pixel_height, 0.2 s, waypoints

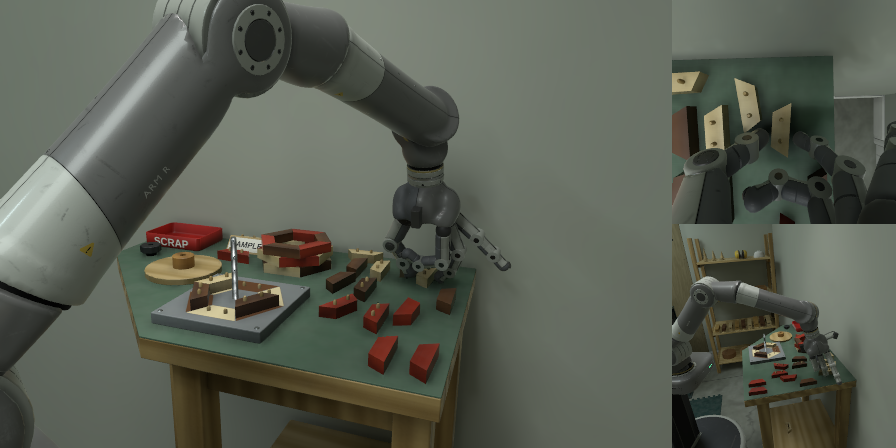R 168 311 874, 11 96 24, 91 -1 -41, 32, tips 0 -33 176, 30 126 155, 0 22 178, -30 -25 119. Camera 336, 0 25 97, 100 -1 0

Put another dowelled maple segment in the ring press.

R426269026500500500483t500506500i500500501m500489497r500500500
